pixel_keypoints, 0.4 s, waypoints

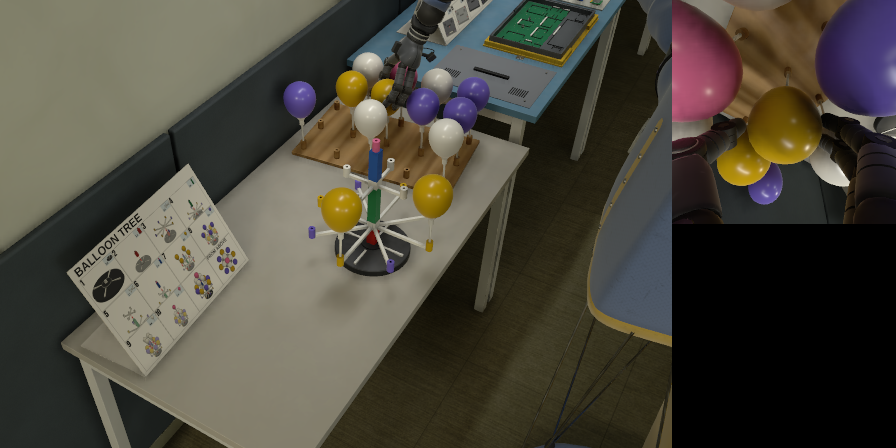R 149 -383 2220, -41 73 54, 19 65 -73, 96, tips 0 -62 176, 15 56 178, -15 56 178. Base. Camera 2138, -1 -74 -67

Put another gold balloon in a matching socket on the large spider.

R570253501546292498554318505t500504500i500495501m500492500
